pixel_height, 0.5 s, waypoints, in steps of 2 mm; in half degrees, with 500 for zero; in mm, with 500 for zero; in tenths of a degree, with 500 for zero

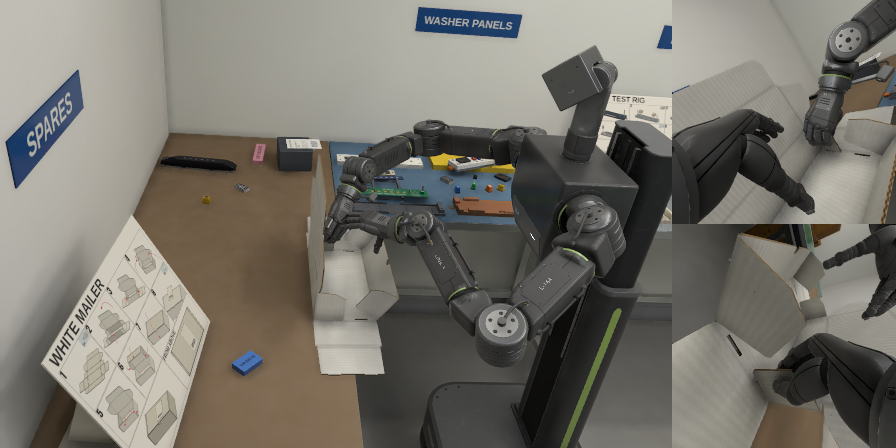R 51 867 1381, -51 86 -4, 9 0 -100, 0, tips 13 34 103, 18 46 103, 6 44 102, -10 64 102, -23 65 91. L 126 776 1258, -34 86 39, 76 49 -42, 81, tips 12 11 103, 18 -89 104, 3 -90 105, -11 -90 102, -23 -87 86. Base. Camera 1709, 4 51 86, 100 -8 0

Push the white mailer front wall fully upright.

R327239418500500499500t508520490i499495498m499492497r500500500l500500500 L375238449500502504500t500500500i500500500m500500500r500500500l500499499 B500500500
